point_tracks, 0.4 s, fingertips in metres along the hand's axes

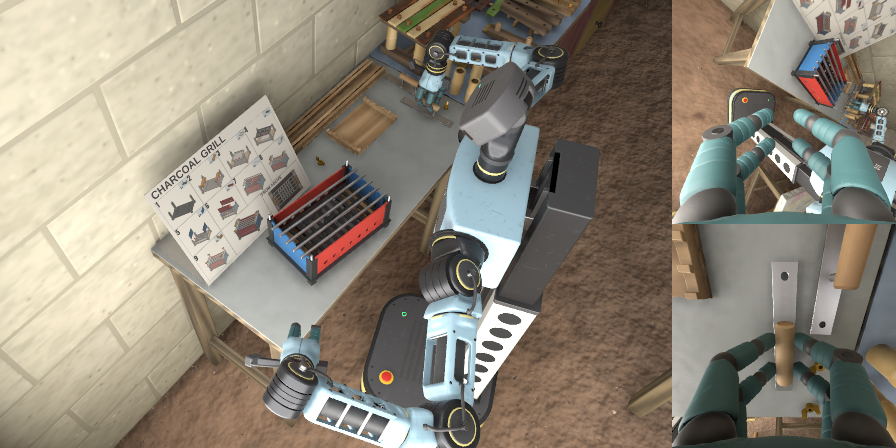R 291 -381 1857, -2 56 83, 59 -66 47, 15, tips 19 -14 131, 19 16 131, -19 16 131, -19 -15 131. L -58 231 1119, 5 -9 99, 11 -99 -10, 20, tips 19 18 131, 19 -18 131, -19 -18 131, -19 18 131. Base. Camera 2157, 3 -56 -83
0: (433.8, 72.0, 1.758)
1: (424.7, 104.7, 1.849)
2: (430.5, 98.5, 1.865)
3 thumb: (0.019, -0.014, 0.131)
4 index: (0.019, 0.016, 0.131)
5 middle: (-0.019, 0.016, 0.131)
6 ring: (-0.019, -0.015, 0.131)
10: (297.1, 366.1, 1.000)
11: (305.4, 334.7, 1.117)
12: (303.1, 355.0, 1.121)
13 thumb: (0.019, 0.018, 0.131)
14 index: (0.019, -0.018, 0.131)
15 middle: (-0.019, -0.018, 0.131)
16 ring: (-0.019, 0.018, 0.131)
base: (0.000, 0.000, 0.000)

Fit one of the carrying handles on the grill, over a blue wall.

0: (433.1, 67.2, 1.734)
1: (425.2, 99.3, 1.828)
2: (428.5, 95.7, 1.837)
3 thumb: (0.019, 0.012, 0.117)
4 index: (0.019, -0.023, 0.105)
5 middle: (-0.019, -0.022, 0.106)
6 ring: (-0.019, 0.022, 0.106)
10: (297.2, 366.0, 1.000)
11: (305.5, 334.5, 1.117)
12: (303.3, 355.0, 1.121)
